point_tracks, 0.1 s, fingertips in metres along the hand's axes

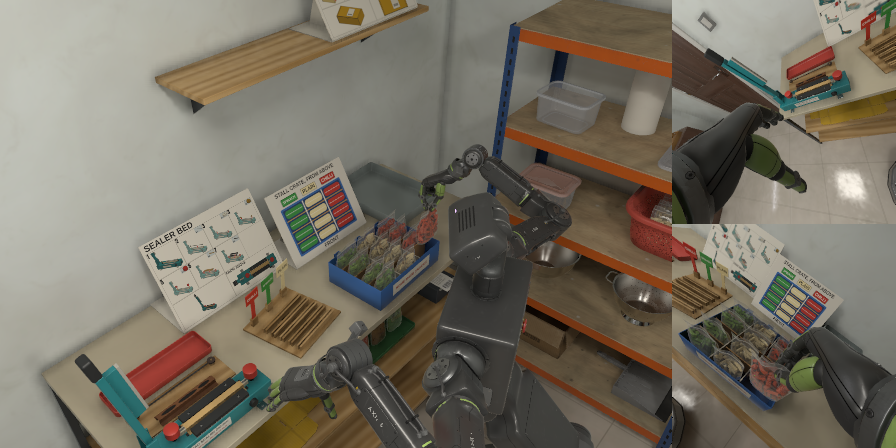R 299 -55 1919, -12 90 43, -88 -29 37, 0, tips 15 39 124, 21 53 125, 4 52 124, -10 40 66, -21 39 59. L -62 366 1210, 4 80 60, 93 19 -31, 96, tips 15 12 123, 21 -106 124, 4 -106 125, -13 -107 122, -28 -104 102. Base. Camera 1361, -4 -80 -60
0: (435.2, 171.0, 1.868)
1: (431.1, 206.8, 1.916)
2: (425.2, 205.0, 1.923)
3 thumb: (0.015, 0.039, 0.124)
4 index: (0.021, 0.053, 0.125)
5 middle: (0.004, 0.052, 0.124)
6 ring: (-0.010, 0.040, 0.066)
7 little: (-0.021, 0.039, 0.059)
10: (300.2, 365.2, 1.138)
11: (331.0, 412.6, 1.192)
12: (278.6, 396.0, 1.228)
13 thumb: (0.015, 0.012, 0.123)
14 index: (0.021, -0.106, 0.124)
15 middle: (0.004, -0.106, 0.125)
16 ring: (-0.013, -0.107, 0.122)
17 little: (-0.028, -0.104, 0.102)
base: (0.000, 0.000, 0.000)

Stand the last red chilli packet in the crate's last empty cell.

0: (435.1, 178.8, 1.884)
1: (431.1, 214.1, 1.932)
2: (425.1, 212.3, 1.939)
3 thumb: (0.015, 0.041, 0.124)
4 index: (0.021, 0.053, 0.124)
5 middle: (0.005, 0.052, 0.123)
7 little: (-0.021, 0.040, 0.059)
10: (300.2, 365.1, 1.138)
11: (331.0, 412.5, 1.192)
12: (278.5, 396.0, 1.228)
